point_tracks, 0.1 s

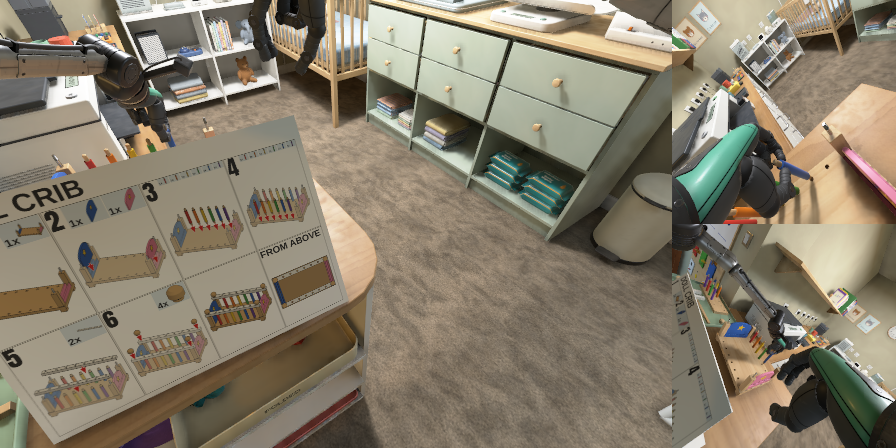R -69 -227 420, -23 61 76, -89 -45 9, 34, tips 15 22 124, 24 71 125, 6 71 125, -10 40 66, -21 39 60. L -371 -190 685, 0 68 74, 38 68 -63, 3, tips 17 -34 106, 18 -58 108, 7 -45 63, -10 -43 56, -22 -42 51. Base. Head 11 34. Camera 459, -4 -70 -71
0: (296.1, -60.1, 0.328)
1: (301.4, 63.3, 0.417)
2: (266.7, 47.3, 0.422)
3: (0.015, 0.022, 0.124)
4: (0.024, 0.071, 0.125)
5: (0.006, 0.071, 0.125)
6: (-0.010, 0.040, 0.066)
7: (-0.021, 0.039, 0.060)
10: (141.4, 82.0, 0.596)
11: (166.7, 139.6, 0.678)
12: (166.4, 134.4, 0.692)
13: (0.017, -0.034, 0.106)
14: (0.018, -0.058, 0.108)
15: (0.007, -0.045, 0.063)
16: (-0.010, -0.043, 0.056)
17: (-0.022, -0.042, 0.051)
base: (0.000, 0.000, 0.000)
head: (0.199, 0.599)

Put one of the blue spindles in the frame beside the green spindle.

0: (296.2, -60.1, 0.328)
1: (301.4, 63.3, 0.417)
2: (266.8, 47.3, 0.422)
10: (142.4, 83.4, 0.597)
11: (167.5, 140.5, 0.680)
12: (167.2, 135.9, 0.692)
13: (0.017, -0.037, 0.105)
14: (0.019, -0.051, 0.104)
16: (-0.010, -0.042, 0.056)
17: (-0.021, -0.041, 0.051)
